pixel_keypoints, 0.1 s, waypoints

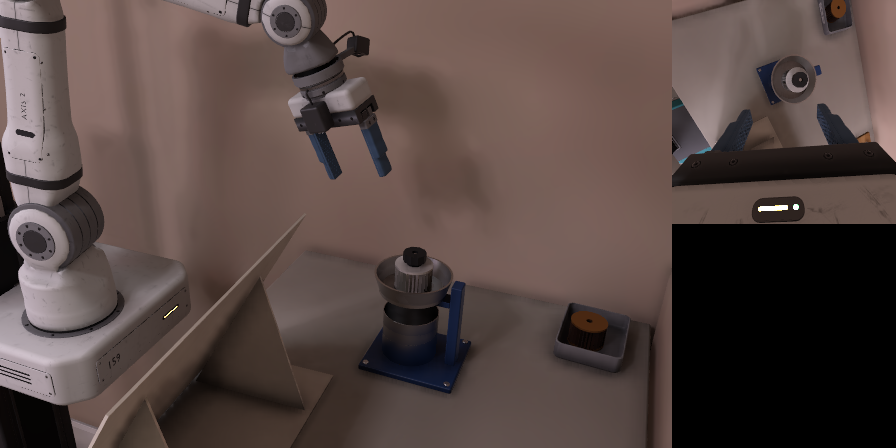R 30 -79 949, 37 83 41, 74 0 -67, 80. Base. Camera 1499, 1 -90 -44

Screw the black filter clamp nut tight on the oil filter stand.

R482294500491414500544407499 B500500501
